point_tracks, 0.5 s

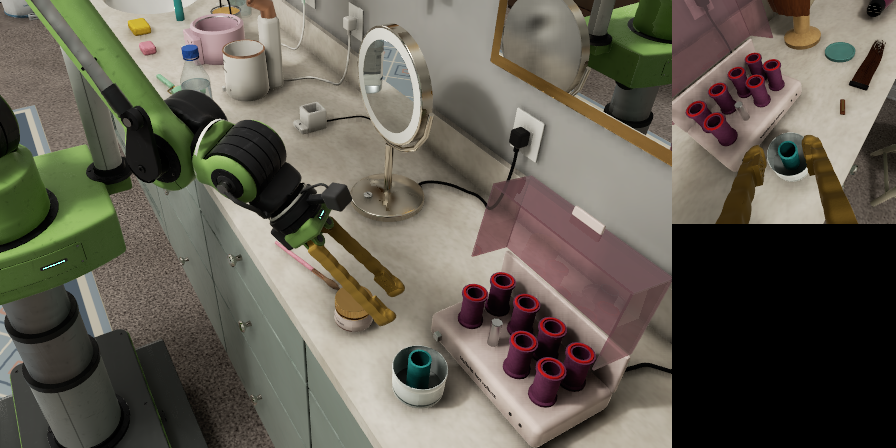R 66 98 812, 68 68 28, -30 60 -74, 38. Camera 758, -1 -77 -63
0: (322.7, 236.5, 0.778)
1: (390.7, 283.3, 0.833)
2: (380.3, 313.9, 0.791)

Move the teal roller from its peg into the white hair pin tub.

done
